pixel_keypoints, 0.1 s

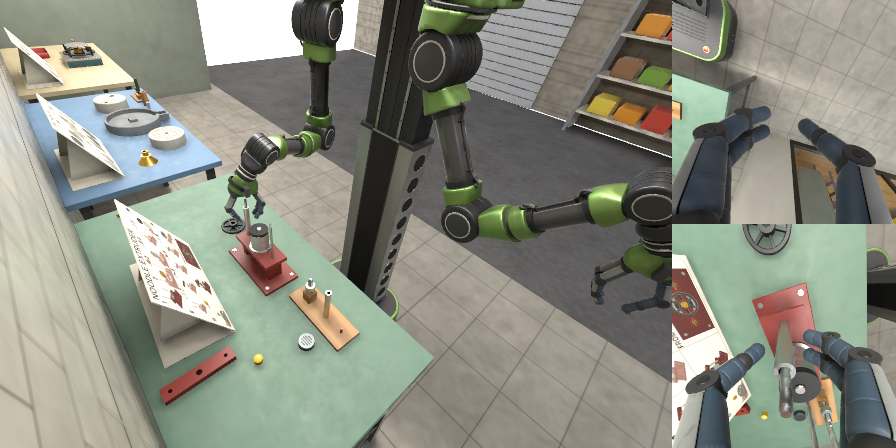R -293 -30 1027, -9 75 65, 86 -27 43, 42, tips 0 -30 145, 12 29 147, -12 29 146. L 558 153 624, -9 75 65, 83 41 -37, 30, tips 0 24 146, 12 -23 147, -12 -23 147. Base. Camera 856, 9 -75 -65

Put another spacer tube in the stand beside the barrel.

R406426477401477481417471477t500499500i500500500m500500500 L821552500793623498760602502t500500500i500500500m500500500 B500500500
